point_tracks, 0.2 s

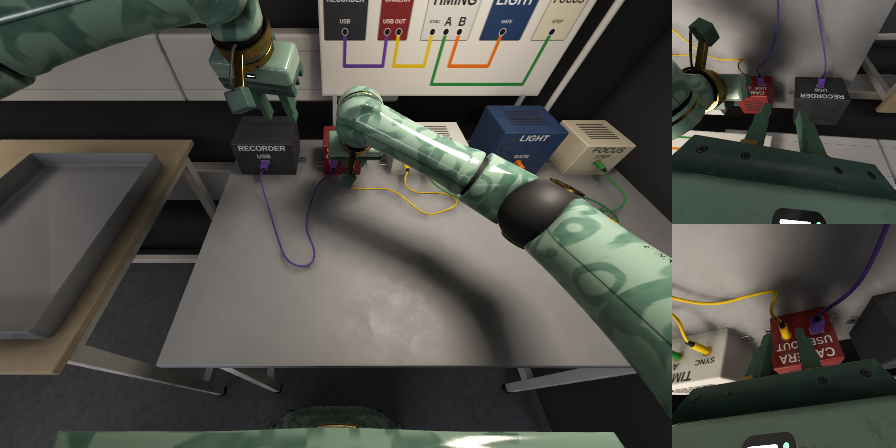R 42 -153 617, 1 10 100, -100 1 1, 32. L -98 -195 440, 10 23 97, -97 -20 15, 36. Base. Head 0 52. Camera 462, 0 -61 -79
0: (355.4, 140.0, 0.498)
1: (362.5, 160.6, 0.617)
2: (341.5, 160.8, 0.618)
10: (249.6, 50.8, 0.324)
11: (264.3, 109.8, 0.445)
12: (294.1, 114.1, 0.436)
base: (0.000, 0.000, 0.000)
head: (0.001, 0.909)

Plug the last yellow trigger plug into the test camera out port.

0: (356.9, 128.2, 0.461)
1: (364.1, 152.6, 0.580)
2: (341.8, 152.9, 0.581)
10: (249.7, 50.8, 0.324)
11: (264.4, 109.8, 0.444)
12: (294.2, 114.1, 0.436)
